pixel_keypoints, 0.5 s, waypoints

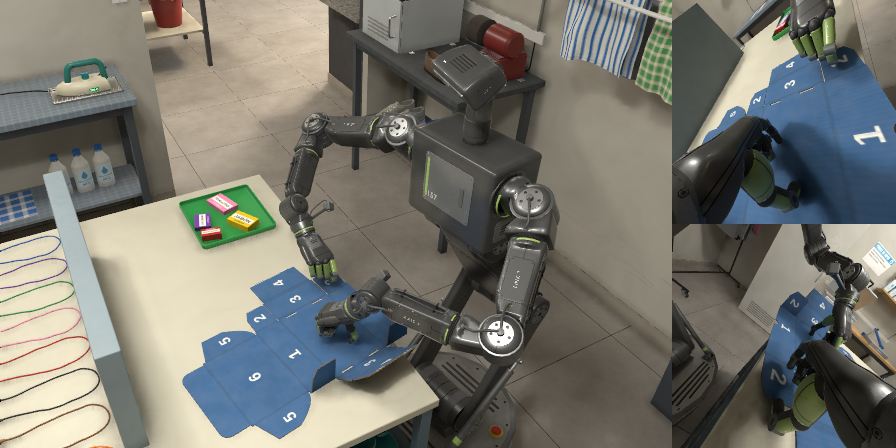R -28 156 1756, 12 89 44, 52 32 -79, 31, tips 16 14 108, 16 76 107, 6 44 74, -10 40 66, -22 39 60. L 1 282 1582, 1 80 59, 88 27 -38, 42, tips 15 -7 117, 15 -84 118, 6 -44 74, -10 -40 66, -22 -39 60. Base. Camera 1180, 0 -80 -60

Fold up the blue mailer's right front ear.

R481510500489570483496572484t499505498i500500501m500500500r500500500l500500500 L500620505510676506491664504t499495501i500497501m500500500r500500500l500500500 B500500500
